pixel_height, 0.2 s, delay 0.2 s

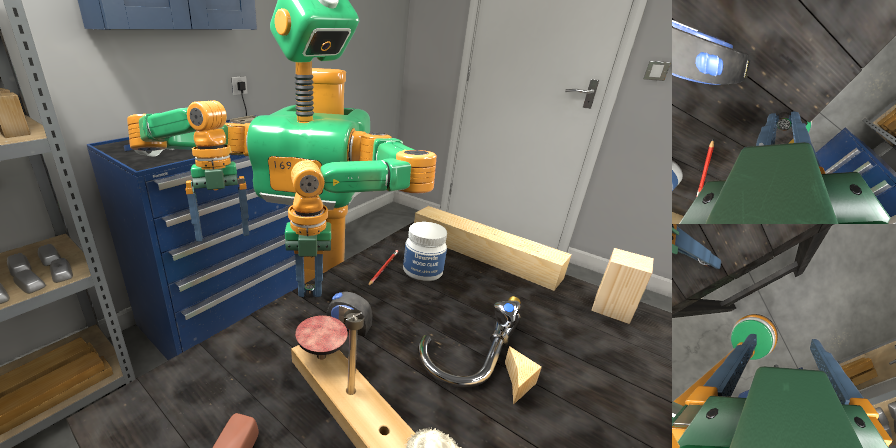R -225 377 706, 4 99 -13, -96 1 -27, 80. L -45 461 629, 0 100 -1, -100 0 -1, 21. Camera 473, 1 45 89, 100 -1 0

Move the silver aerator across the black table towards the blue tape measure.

R222231096 L309289012500500500517
